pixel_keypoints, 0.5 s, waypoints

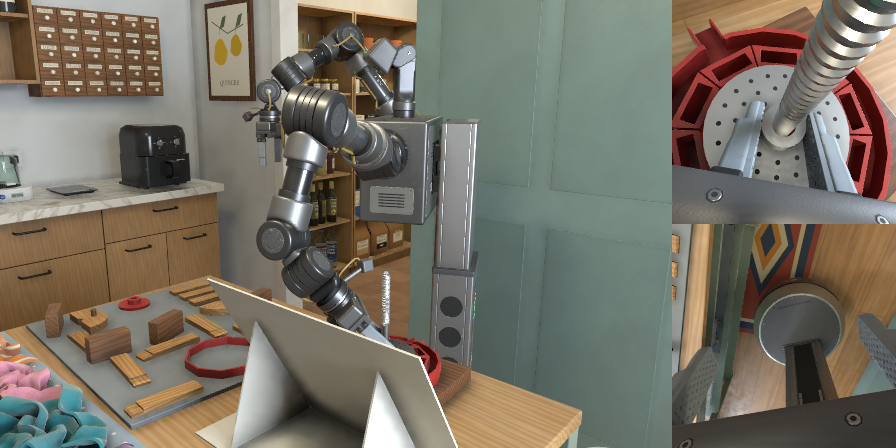R -202 -197 1784, 0 97 22, 28 -22 94, 110. L 93 228 1109, 70 67 25, 13 23 -96, 32. Base. Camera 563, 0 -97 -22

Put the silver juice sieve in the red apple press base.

R433345500426408500442401500 L504639506548700519545693492 B500500500
